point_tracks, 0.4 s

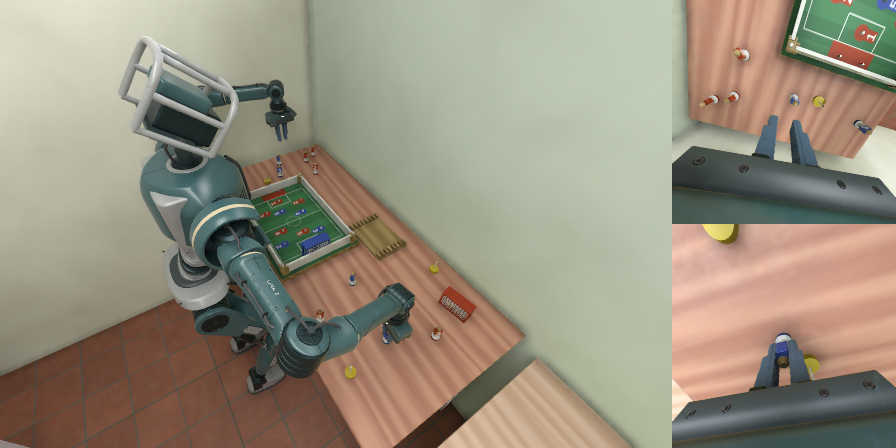R 156 331 922, -1 70 72, -47 -64 61, 14. L -238 -384 1374, 0 70 71, -81 42 -42, 19. Base. Camera 925, 1 -70 -72
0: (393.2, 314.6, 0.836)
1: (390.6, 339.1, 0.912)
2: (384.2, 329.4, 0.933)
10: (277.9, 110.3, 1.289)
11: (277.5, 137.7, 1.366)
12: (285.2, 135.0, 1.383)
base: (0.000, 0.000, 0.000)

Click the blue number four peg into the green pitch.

0: (393.6, 303.3, 0.809)
1: (389.6, 327.4, 0.889)
2: (385.5, 321.7, 0.901)
10: (277.9, 110.3, 1.289)
11: (277.5, 137.7, 1.366)
12: (285.3, 135.0, 1.383)
